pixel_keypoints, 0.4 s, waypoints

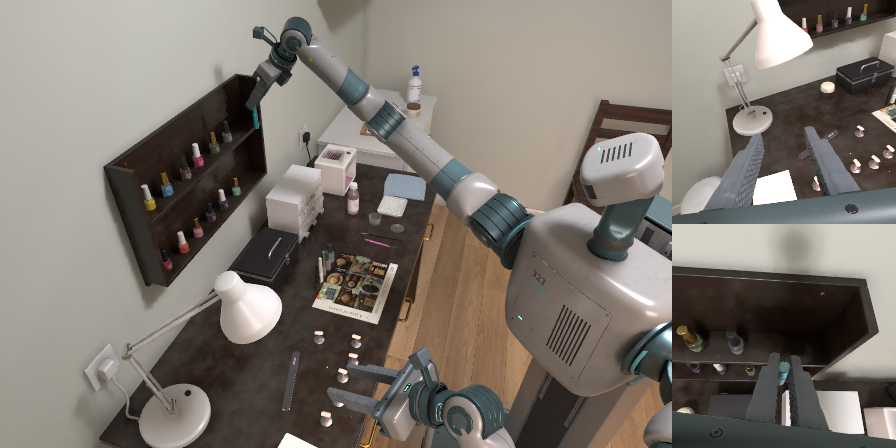R -240 -350 1344, -54 47 69, 43 -55 71, 12. L 16 293 860, -71 6 70, 58 -51 63, 51. Camera 1094, 0 -79 -62

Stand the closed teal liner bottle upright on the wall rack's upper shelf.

R432274502411321504416315500
